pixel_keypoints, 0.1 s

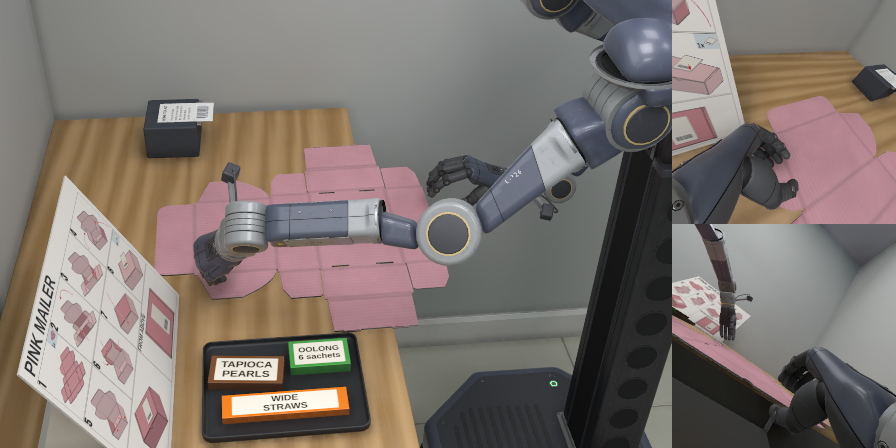R 204 -50 1813, -85 47 25, -52 -64 -56, 33, tips 15 22 124, 21 71 125, 4 70 125, -12 71 122, -28 74 109. L -174 49 1606, 32 15 93, 93 -23 -28, 31, tips 15 -24 124, 21 -69 126, 4 -70 125, -13 -70 121, -28 -72 109. Base. Camera 1080, 1 -79 -61

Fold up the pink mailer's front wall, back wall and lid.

R652424501604481501591451499t501500500i500500500m500500500l500500500 L368535504413543503385554504t500501500i500500500m500500500r500500500l500500500 B500500500
